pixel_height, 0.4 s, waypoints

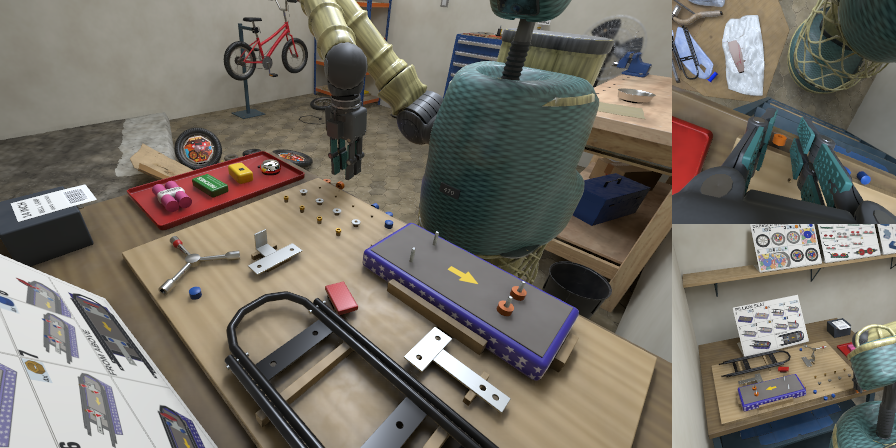R 42 362 784, 7 99 8, 78 0 -63, 30. Camera 415, 3 56 83, 100 -5 0

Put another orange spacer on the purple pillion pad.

R345175028500500500500
